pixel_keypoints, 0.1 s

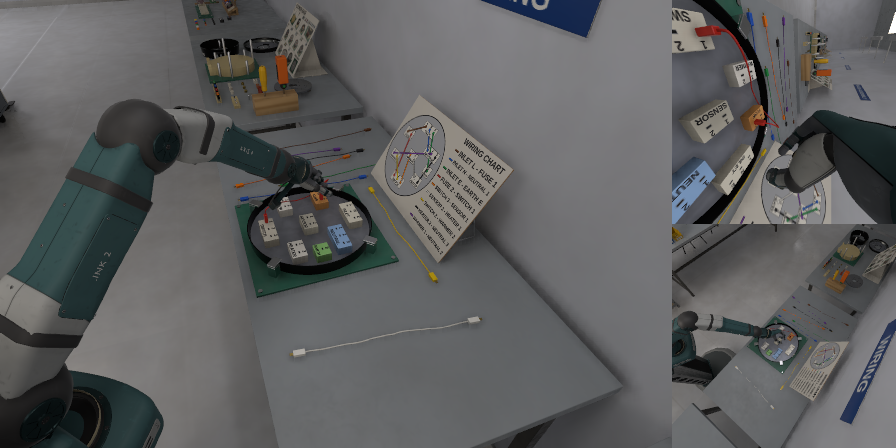R -28 -95 1067, 67 42 61, -29 -61 74, 13, tips 15 27 124, 15 67 125, 6 43 74. Base. Camera 766, 0 -76 -65

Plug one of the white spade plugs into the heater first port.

R456411500490450503487441497t500500500i499500500m500500500 B487500488
